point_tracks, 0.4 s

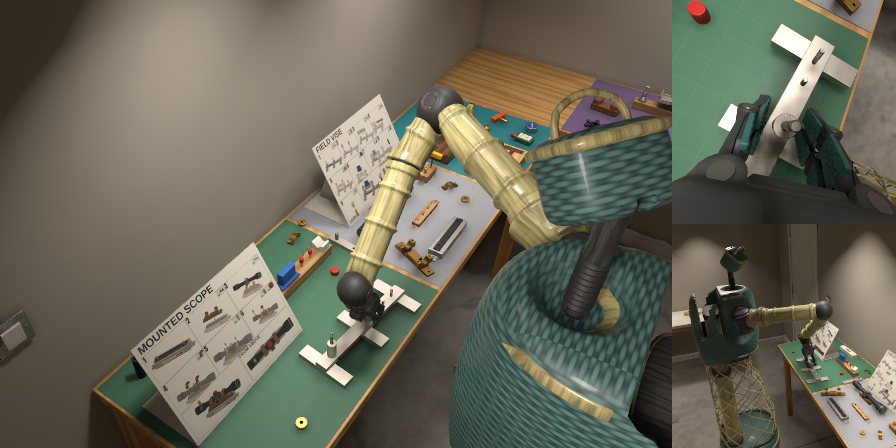R 91 244 1656, 20 37 91, 90 31 -32, 45. Base. Camera 1347, 1 -75 -66
0: (361.0, 300.0, 1.547)
1: (357.2, 306.9, 1.666)
2: (378.6, 315.2, 1.645)
base: (0.000, 0.000, 0.000)

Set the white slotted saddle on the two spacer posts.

0: (360.4, 295.0, 1.525)
1: (356.6, 302.4, 1.644)
2: (378.3, 310.7, 1.623)
